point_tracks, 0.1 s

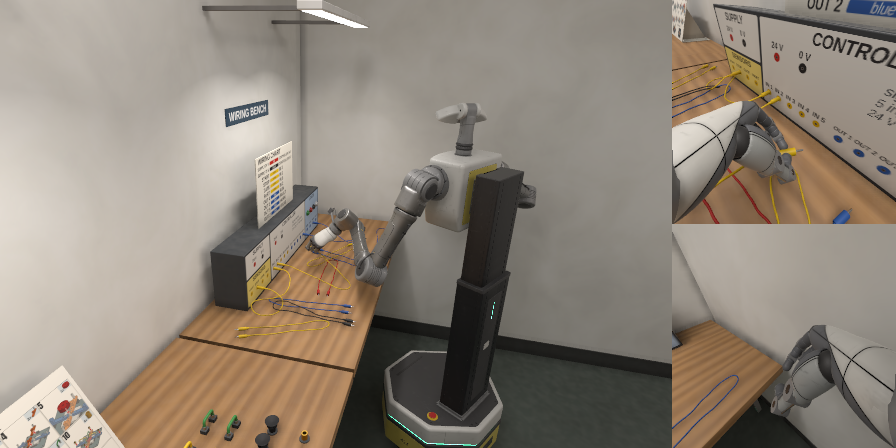R 485 -122 2352, -61 76 21, -15 -37 92, 12, tips 16 31 123, 18 71 124, 7 47 80, -11 43 71. L -113 116 1985, -38 56 74, 69 -36 63, 0, tips 18 -40 122, 20 -62 124, 7 -49 67, -12 -47 60. Base. Camera 932, 2 -93 -37
0: (435.8, 184.5, 2.327)
1: (422.5, 202.1, 2.338)
2: (420.6, 200.3, 2.367)
3: (0.016, 0.031, 0.123)
4: (0.018, 0.071, 0.124)
5: (0.007, 0.047, 0.080)
6: (-0.011, 0.043, 0.071)
10: (320.1, 233.9, 1.897)
11: (312.6, 246.8, 1.991)
12: (309.5, 248.5, 1.979)
13: (0.018, -0.040, 0.122)
14: (0.020, -0.062, 0.124)
15: (0.007, -0.049, 0.067)
16: (-0.012, -0.047, 0.060)
base: (0.000, 0.000, 0.000)

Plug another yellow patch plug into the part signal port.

0: (435.8, 184.4, 2.327)
1: (422.6, 202.1, 2.338)
2: (420.6, 200.3, 2.367)
3: (0.016, 0.030, 0.123)
4: (0.018, 0.070, 0.123)
10: (316.1, 238.5, 1.847)
11: (306.9, 252.0, 1.937)
12: (304.2, 254.1, 1.923)
13: (0.019, -0.051, 0.118)
14: (0.021, -0.051, 0.118)
